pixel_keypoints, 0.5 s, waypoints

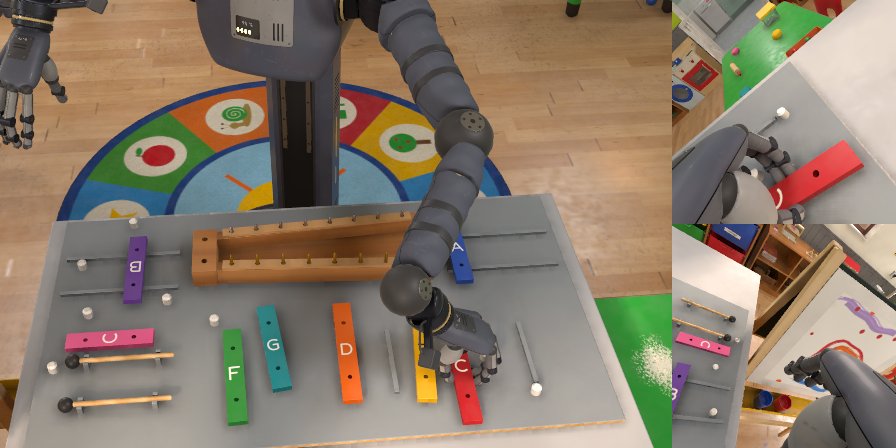R -459 -166 1300, -1 71 71, -28 68 -68, 96, tips 15 -12 123, 21 106 124, 4 106 125, -13 107 122, -28 104 102. L 201 236 1295, -1 71 70, -100 5 -7, 28, tips 15 -24 124, 24 -67 125, 7 -67 125, -10 -40 66, -21 -39 59. Camera 1104, 1 -71 -71

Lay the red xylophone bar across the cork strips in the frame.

R189244500227309500189375500 L637639493618712494637711493t502479495i499511498m498512497r500500495l501500495
